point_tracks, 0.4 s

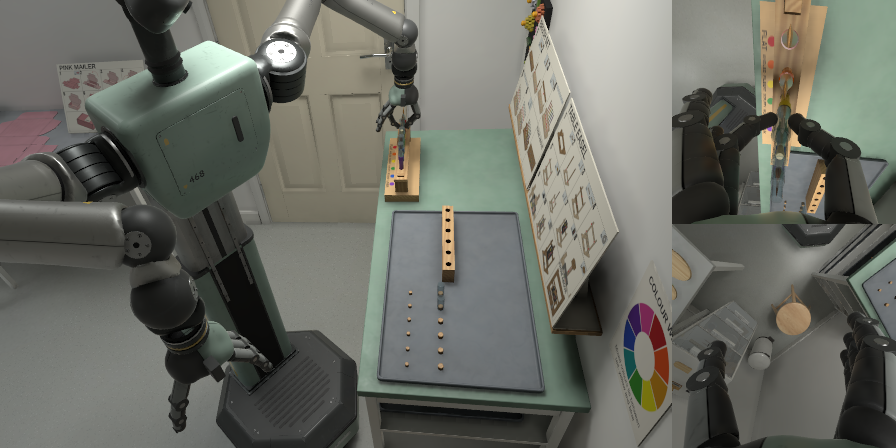R -179 251 763, 12 70 70, 71 -55 43, 126, tips 0 -75 145, 23 74 147, 0 74 147, -23 74 147. L 217 -324 1611, 8 69 72, 99 5 -15, 11, tips 0 14 144, 23 -81 144, 0 -15 146, -23 -78 145. Base. Camera 1114, -12 -70 -70
0: (193.7, 345.3, 0.678)
1: (178.3, 420.9, 0.731)
2: (255.8, 354.7, 0.794)
3: (0.000, -0.075, 0.145)
4: (0.023, 0.074, 0.147)
5: (0.000, 0.074, 0.147)
6: (-0.023, 0.074, 0.147)
10: (402.7, 90.7, 1.525)
11: (406.7, 123.4, 1.609)
12: (397.2, 123.2, 1.613)
13: (0.000, 0.014, 0.144)
14: (0.023, -0.081, 0.144)
15: (0.000, -0.015, 0.146)
16: (-0.023, -0.078, 0.145)
base: (0.000, 0.000, 0.000)

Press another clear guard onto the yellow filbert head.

0: (192.8, 345.9, 0.678)
1: (177.5, 421.4, 0.731)
2: (255.0, 355.2, 0.794)
10: (402.5, 94.2, 1.532)
11: (404.9, 126.5, 1.617)
12: (398.7, 126.4, 1.620)
13: (0.000, -0.009, 0.132)
15: (0.000, 0.019, 0.125)
